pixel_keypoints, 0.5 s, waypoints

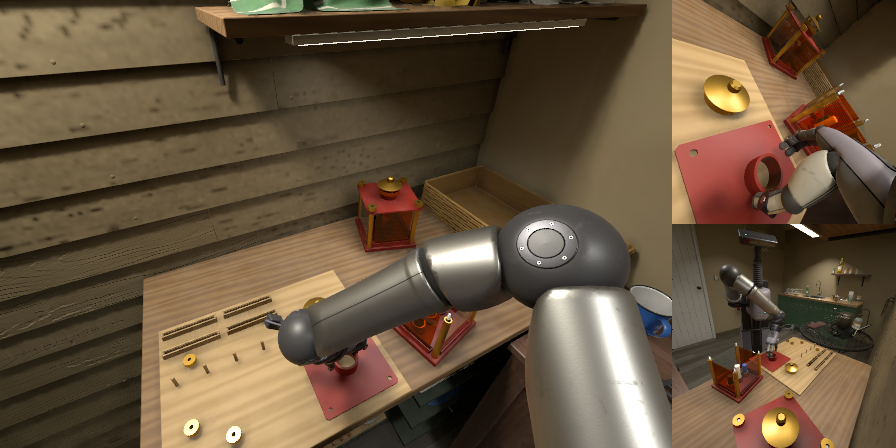R 17 240 570, 0 79 61, 69 -44 57, 60, tips 13 3 104, 20 76 105, 5 76 105, -8 34 56. Base. Camera 594, 0 -79 -61

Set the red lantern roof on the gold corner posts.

R510645528496719532520682518t500506500i500495500m500496500r500500500 B500500500
